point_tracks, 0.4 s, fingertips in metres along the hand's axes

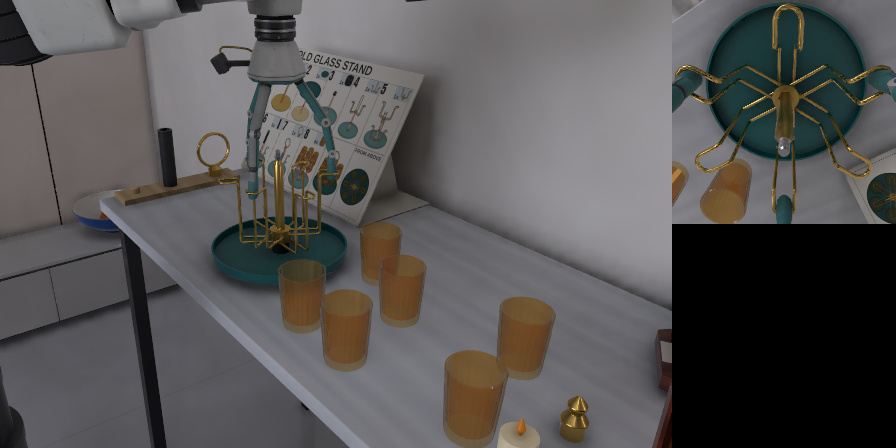R -89 -81 981, -1 92 40, 38 -36 85, 154, tips 0 -83 203, 74 42 203, -71 41 204. Base. Camera 482, 1 -91 -41
0: (276.2, 95.6, 0.933)
1: (251.0, 189.2, 0.907)
2: (301.9, 156.8, 1.054)
3 thumb: (0.000, -0.083, 0.203)
4 index: (0.074, 0.042, 0.203)
5 middle: (-0.071, 0.041, 0.204)
base: (0.000, 0.000, 0.000)

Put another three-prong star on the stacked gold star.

0: (276.5, 95.2, 0.933)
1: (252.5, 188.2, 0.909)
2: (301.5, 156.9, 1.051)
3 thumb: (0.000, -0.080, 0.200)
4 index: (0.071, 0.041, 0.200)
5 middle: (-0.072, 0.041, 0.199)
